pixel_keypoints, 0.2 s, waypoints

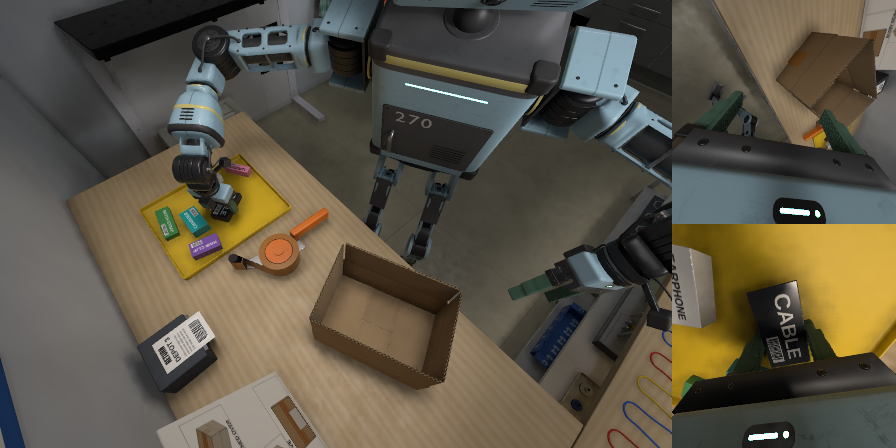R -341 -51 923, 4 39 92, 96 23 -13, 54. L 368 129 552, -47 51 72, -87 -15 -46, 108. Base. Camera 782, 0 -52 -85

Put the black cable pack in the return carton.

R372444493379469493398476494 B500500500
